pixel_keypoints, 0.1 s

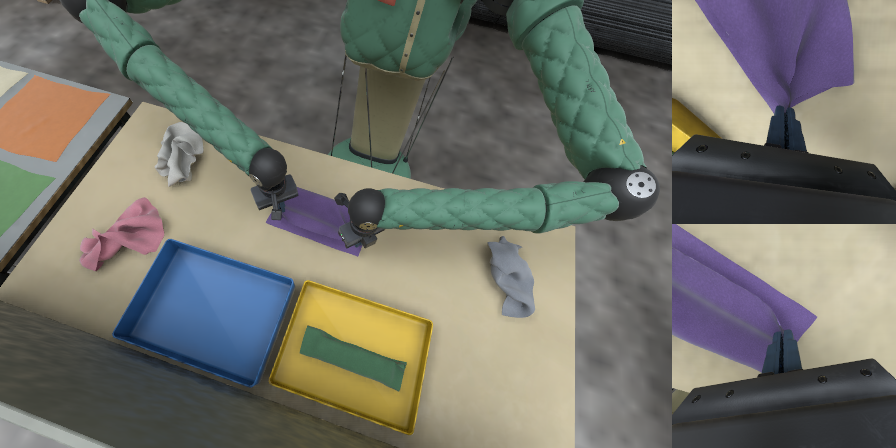R -162 -45 887, -3 40 92, -91 36 -19, 2. L 62 50 850, -4 39 92, 89 -41 21, 2. Base. Camera 847, 4 -39 -92

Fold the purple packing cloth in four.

R436450512445479509441482511 L524508514522530511518534513 B500500500
